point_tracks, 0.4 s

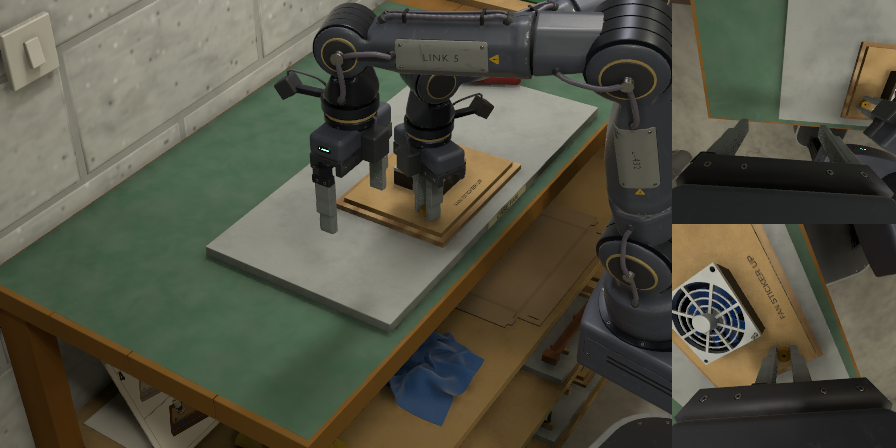R 134 -25 1610, 4 80 59, 52 49 -70, 18. L 23 -29 1385, 4 81 59, 57 -50 65, 100. Base. Camera 986, -4 -81 -59
0: (427.7, 136.4, 1.538)
1: (419.1, 200.0, 1.623)
2: (434.1, 212.4, 1.596)
10: (349.8, 117.4, 1.314)
11: (379.0, 176.8, 1.424)
12: (325.5, 223.7, 1.346)
base: (0.000, 0.000, 0.000)

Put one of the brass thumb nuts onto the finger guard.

0: (427.3, 135.4, 1.537)
1: (422.0, 202.1, 1.615)
2: (430.5, 208.5, 1.601)
10: (349.9, 117.3, 1.314)
11: (379.0, 176.7, 1.424)
12: (325.6, 223.6, 1.346)
